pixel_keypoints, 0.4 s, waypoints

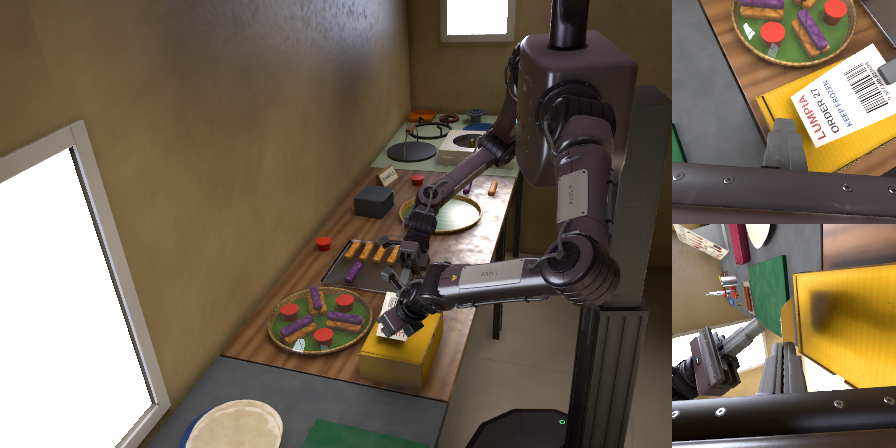R 162 172 1492, -31 83 -47, 27 55 79, 0. L 120 244 1394, -30 49 82, 79 -36 50, 0. Base. Camera 1853, -9 -87 -48

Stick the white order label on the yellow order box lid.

R576543497563601494566609498 L572627500555652501547660499 B500500500
